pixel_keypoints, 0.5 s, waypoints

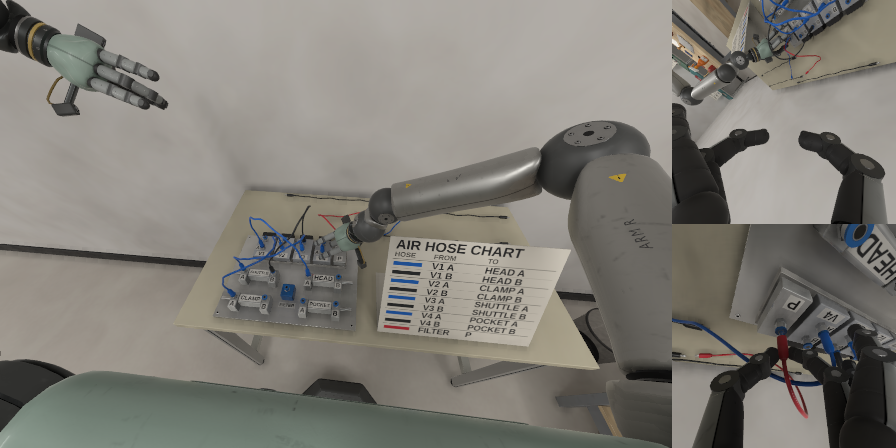R 15 58 741, -27 23 94, -89 33 -33, 6, tips 0 -14 144, 23 78 145, 0 10 146, -23 77 145. L -336 -236 441, 78 30 55, -48 -29 83, 30, tips 0 25 129, 23 -102 129, 0 -23 131, -23 -103 129. Base. Head 6 49. Camera 1554, 0 -65 -76

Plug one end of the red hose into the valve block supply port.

R516516505506524502502527506t500525486i500501500m500463475r500501499 L244257501332323506328317495t500501500i500501500m500500499r500500500 B500500500 E500499
